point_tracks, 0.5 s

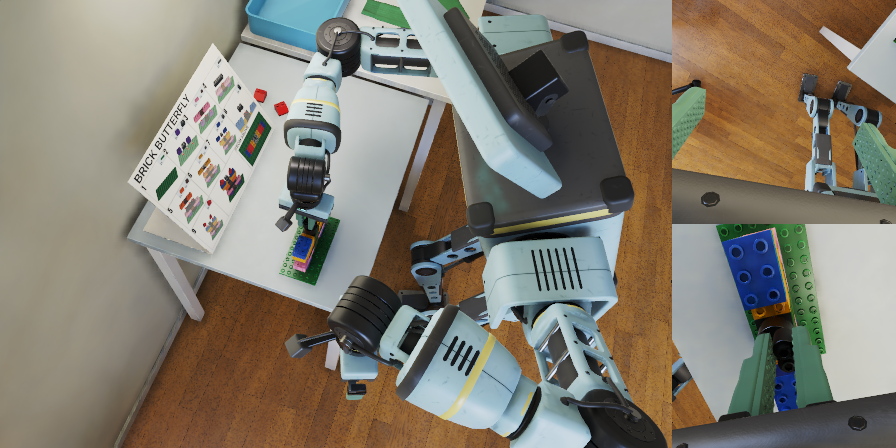R -68 -4 1269, -5 44 90, -94 -31 10, 14. L 25 201 849, -5 45 89, -3 -90 44, 110. Base. Camera 2023, 5 -45 -89
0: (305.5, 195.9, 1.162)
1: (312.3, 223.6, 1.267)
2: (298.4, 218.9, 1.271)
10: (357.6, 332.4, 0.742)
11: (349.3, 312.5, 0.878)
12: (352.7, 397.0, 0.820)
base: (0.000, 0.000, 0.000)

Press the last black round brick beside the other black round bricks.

0: (305.3, 198.0, 1.171)
1: (309.8, 224.2, 1.278)
2: (301.6, 221.5, 1.280)
10: (357.6, 332.5, 0.742)
11: (349.3, 312.5, 0.878)
12: (352.7, 397.0, 0.820)
